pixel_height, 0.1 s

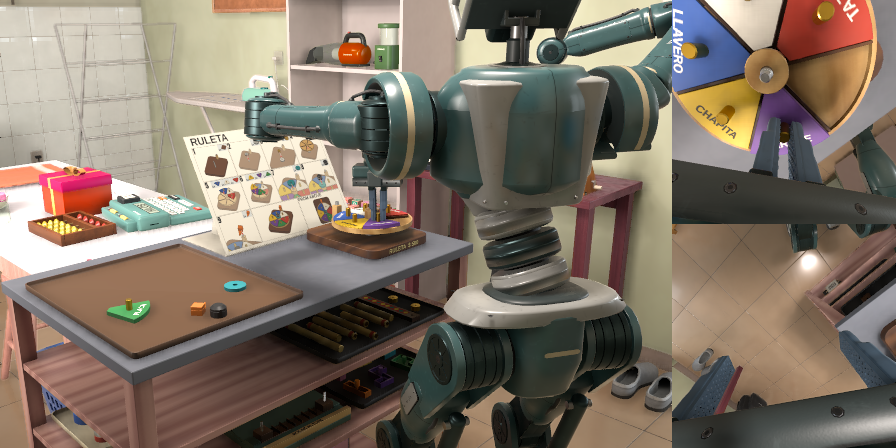R 474 281 1573, 0 100 0, -97 0 -26, 110. L 96 443 1579, 3 100 -2, 97 -3 -23, 10. Base. Camera 530, 0 28 96, 100 1 0

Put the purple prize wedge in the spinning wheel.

L378216083500500500490 B500500500
